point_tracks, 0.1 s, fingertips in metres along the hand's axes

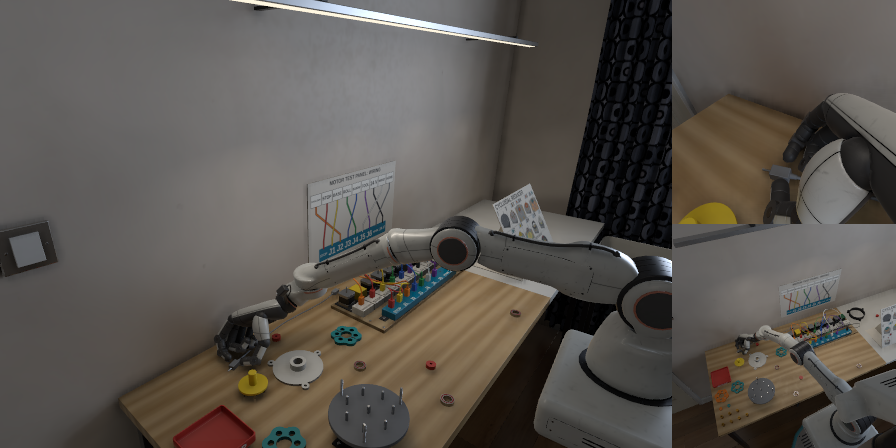R -262 365 1056, -25 92 -29, -92 -14 37, 13, tips 24 42 155, 25 91 157, 9 62 106, -14 57 94, -30 56 84. Base. Camera 717, 1 -94 -35
0: (248.3, 317.8, 1.090)
1: (239.0, 365.3, 1.050)
2: (228.6, 362.0, 1.062)
3 thumb: (0.024, 0.042, 0.155)
4 index: (0.025, 0.091, 0.157)
5 middle: (0.009, 0.062, 0.106)
6 ring: (-0.014, 0.057, 0.094)
7 little: (-0.030, 0.056, 0.084)
base: (0.000, 0.000, 0.000)

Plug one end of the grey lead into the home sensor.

0: (248.4, 318.3, 1.090)
1: (238.9, 365.7, 1.050)
2: (228.9, 362.6, 1.062)
3 thumb: (0.024, 0.045, 0.155)
4 index: (0.025, 0.090, 0.157)
5 middle: (0.009, 0.062, 0.105)
7 little: (-0.030, 0.056, 0.085)
